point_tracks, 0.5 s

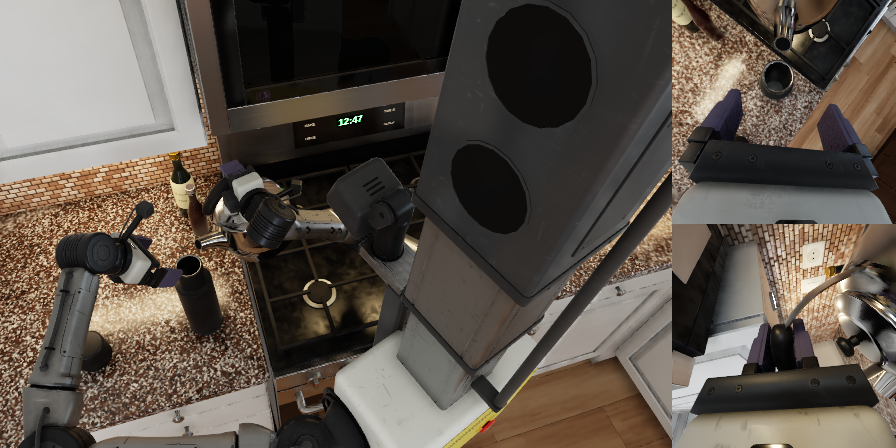R -215 -104 1123, -54 -60 59, 4 69 72, 24. L -356 75 1082, 40 14 90, 71 58 -41, 94. Camera 1271, 4 -60 -80
0: (257.3, 206.3, 1.051)
1: (229.2, 164.6, 1.107)
2: (232.9, 180.7, 1.138)
10: (110.2, 255.4, 0.974)
11: (173.7, 278.3, 1.059)
12: (140.9, 243.8, 1.105)

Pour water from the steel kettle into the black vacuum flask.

0: (244.6, 213.7, 1.035)
1: (217.7, 175.0, 1.098)
2: (220.1, 182.1, 1.113)
10: (110.0, 254.8, 0.974)
11: (173.5, 277.7, 1.059)
12: (140.6, 243.2, 1.105)
